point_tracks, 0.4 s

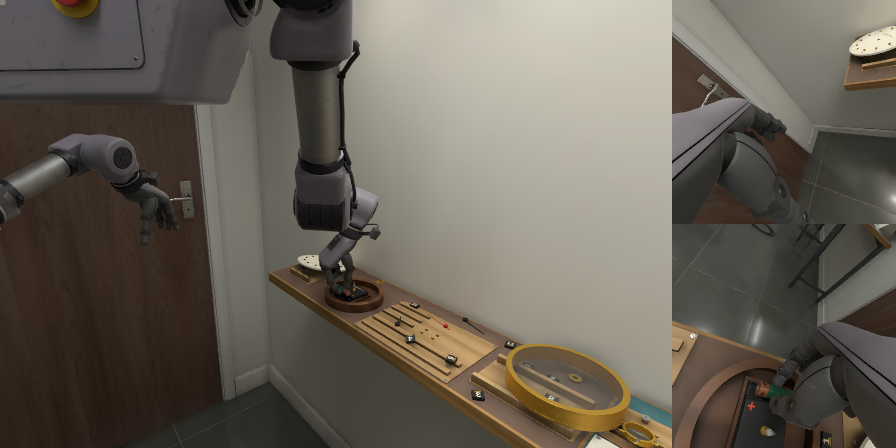R 15 165 970, 20 90 38, -92 31 -24, 1, tips 15 35 124, 21 57 125, 5 45 63, -12 42 56, -28 40 51. L -429 20 897, 0 96 27, -11 27 -96, 96, tips 15 12 123, 26 -105 124, 5 -106 125, -16 -106 122, -40 -102 103. Base. Camera 466, 0 -96 -28
0: (331.1, 245.7, 0.925)
1: (344.2, 284.6, 0.973)
2: (337.0, 287.3, 0.968)
3: (0.015, 0.035, 0.124)
4: (0.021, 0.057, 0.125)
5: (0.005, 0.045, 0.063)
6: (-0.012, 0.042, 0.056)
7: (-0.028, 0.040, 0.051)
10: (151.3, 182.4, 0.864)
11: (143.6, 239.0, 0.841)
12: (170.9, 224.8, 0.952)
13: (0.015, 0.012, 0.123)
14: (0.026, -0.105, 0.124)
15: (0.005, -0.106, 0.125)
16: (-0.016, -0.106, 0.122)
17: (-0.040, -0.102, 0.103)
base: (0.000, 0.000, 0.000)

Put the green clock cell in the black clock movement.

0: (331.7, 248.2, 0.923)
1: (344.4, 286.8, 0.973)
2: (337.3, 289.5, 0.968)
3: (0.018, 0.048, 0.120)
4: (0.020, 0.045, 0.120)
